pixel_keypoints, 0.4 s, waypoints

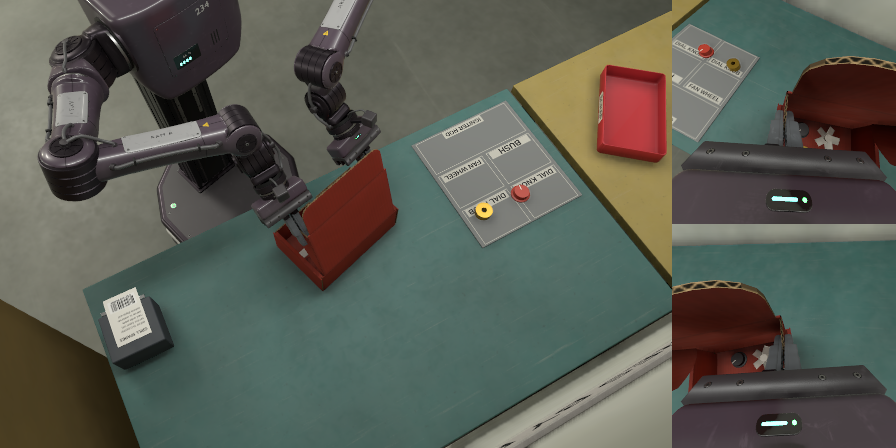R -67 29 1206, 45 78 43, -79 57 -22, 2. L 88 -109 1267, 53 71 47, -63 70 -34, 2. Base. Camera 2078, -2 -42 -91

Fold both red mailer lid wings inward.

R425447550462510523456517524 L496359550528424524532418523 B500500500
